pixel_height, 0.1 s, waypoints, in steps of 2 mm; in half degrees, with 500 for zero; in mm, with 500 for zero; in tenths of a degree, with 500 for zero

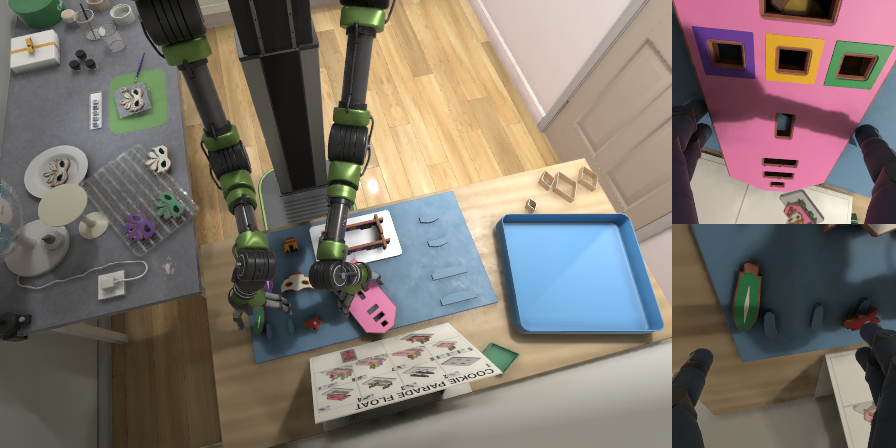R -210 1078 180, 23 93 -28, 95 -15 29, 125, tips 0 -72 145, 12 71 146, -12 70 147. L 64 1132 249, 17 96 -21, 79 0 62, 126, tips 0 72 145, 12 -71 147, -12 -71 146. Base. Camera 1172, -1 92 39, 100 1 0

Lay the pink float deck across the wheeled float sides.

R264316047501499500495t500504500i500495500m500497499 L361295021499499500494t500495500i500504500m500505500 B500500500
